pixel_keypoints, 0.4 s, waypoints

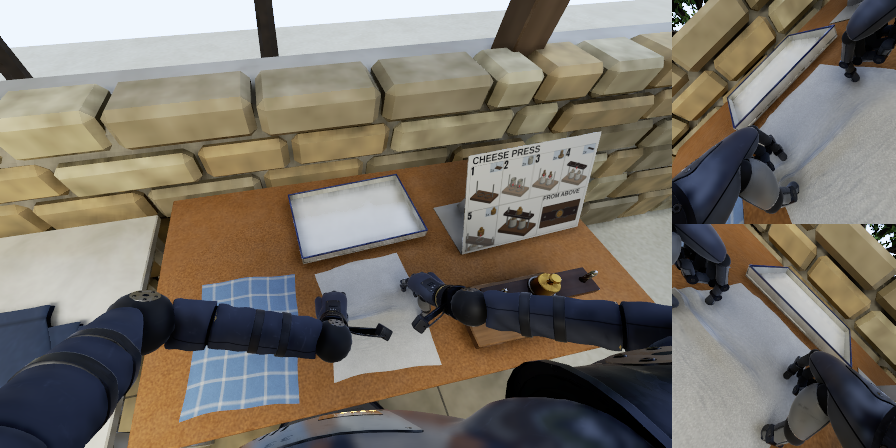R 206 208 763, 0 59 80, -43 -73 53, 48, tips 16 1 124, 15 85 125, 6 43 74, -10 40 66, -22 39 60. L 7 244 735, 1 59 81, 3 81 -59, 20, tips 16 -24 124, 16 -73 125, 6 -44 71, -10 -40 63, -21 -39 56. Base. Camera 752, 0 -59 -81

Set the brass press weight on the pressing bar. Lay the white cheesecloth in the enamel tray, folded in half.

R586584500583627503569599497t498502500i500494500m501500500r499500500l501500500 L501613498501645505500633490t501479495i502526493m500500495r500500496l500500497 B500500500
